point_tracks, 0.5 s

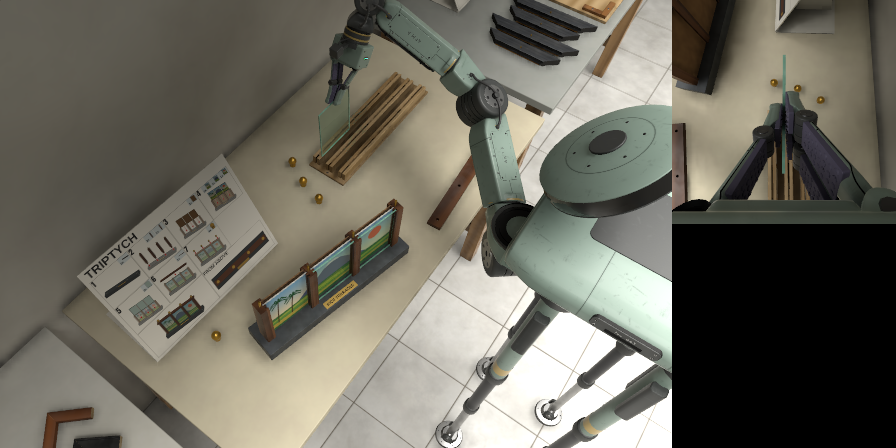R -1 -311 1450, -31 80 51, -79 -52 34, 3. Base. Camera 1360, 0 -53 -85
0: (350.4, 50.1, 1.389)
1: (338.4, 98.5, 1.446)
2: (331.2, 94.5, 1.454)
base: (0.000, 0.000, 0.000)

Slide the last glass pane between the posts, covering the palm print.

0: (316.5, 72.7, 1.315)
1: (305.1, 121.6, 1.378)
2: (298.9, 117.4, 1.385)
